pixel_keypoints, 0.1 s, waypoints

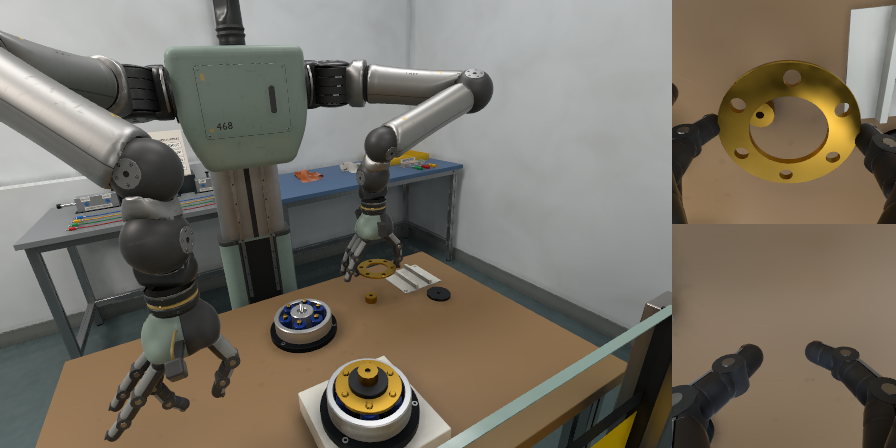R -191 237 478, 7 93 35, -91 20 -37, 29, tips 0 -24 145, 23 100 131, 0 23 146, -23 102 129. L 100 107 862, 7 94 35, 95 -16 25, 92, tips 0 59 145, 23 -78 145, 0 -51 147, -23 -82 144. Base. Camera 494, -6 -93 -36

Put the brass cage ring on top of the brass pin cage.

R345643503381739501347758504t500501500i500502498m500500500r500500500 L504497434526564429486572447t500484501i500499499m500522499r500502501 B501500500
